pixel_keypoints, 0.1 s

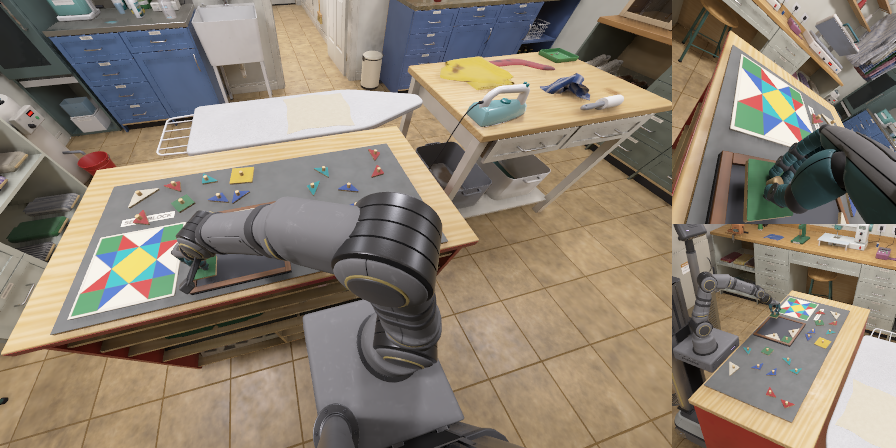R -326 99 547, -3 57 82, -93 -32 19, 7, tips 12 28 105, 18 47 106, 3 49 105. Base. Head -14 54. Camera 574, 0 -58 -81

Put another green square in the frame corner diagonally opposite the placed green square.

R338524513369564511363560508t500503499i500498499m500500501 B500500500
